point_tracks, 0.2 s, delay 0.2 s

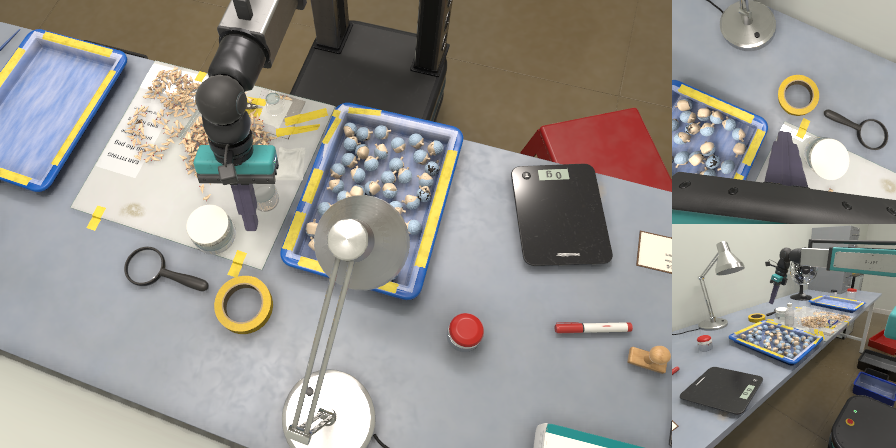R -156 -3 1037, 6 68 73, -100 -2 9, 0. Camera 1078, -8 -39 -92
0: (238.3, 172.9, 0.949)
1: (255.4, 221.4, 1.036)
2: (244.8, 221.2, 1.038)

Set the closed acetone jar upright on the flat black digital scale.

0: (217.0, 161.2, 0.967)
1: (247.7, 211.1, 1.051)
2: (210.4, 208.3, 1.059)
